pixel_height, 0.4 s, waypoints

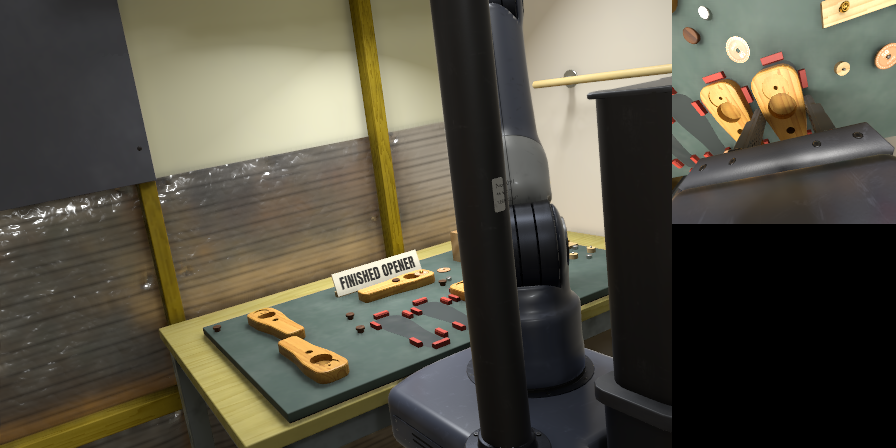R 289 373 1166, 0 100 -1, 88 0 47, 57. Base. Camera 437, -3 20 98, 99 15 0

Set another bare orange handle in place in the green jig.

R509264060500502500490 B500500500
